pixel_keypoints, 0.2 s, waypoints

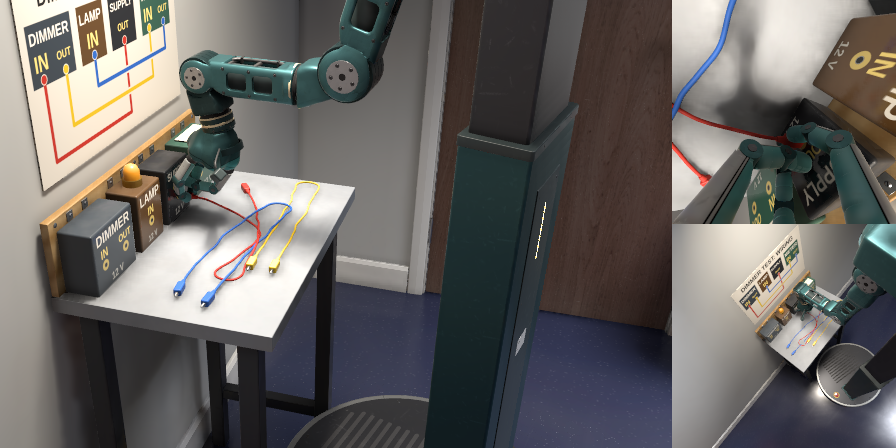R -267 -53 1407, -44 73 53, -85 -53 2, 16, tips 0 23 124, 11 6 148, -12 7 148. Base. Camera 672, 3 -88 -47

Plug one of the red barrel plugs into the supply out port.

R374381502356460502346451502t500500500i484491490m517490490 B500500500
